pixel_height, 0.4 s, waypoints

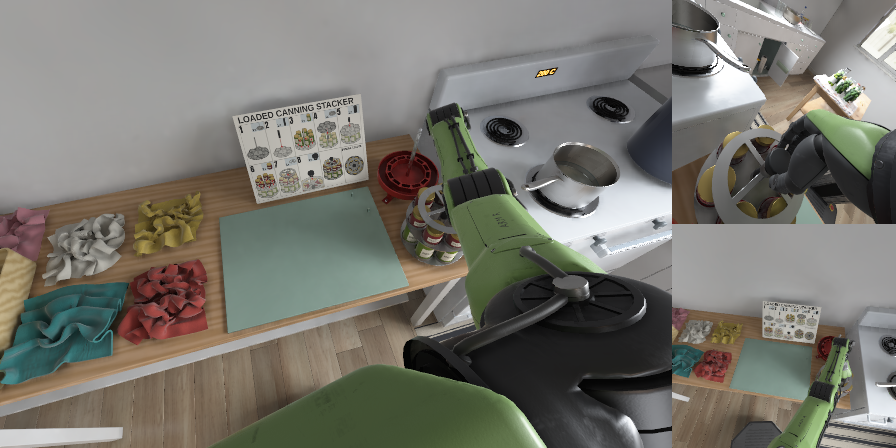R 319 658 517, -4 100 8, 68 8 -73, 38, tips 16 20 125, 24 73 125, 6 72 124, -10 40 58. Base. Head -25 57. Camera 886, 0 84 54, 100 0 0

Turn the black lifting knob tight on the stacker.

R454195228502418497513t500493499i499506500m500507501r500500505 B500500500
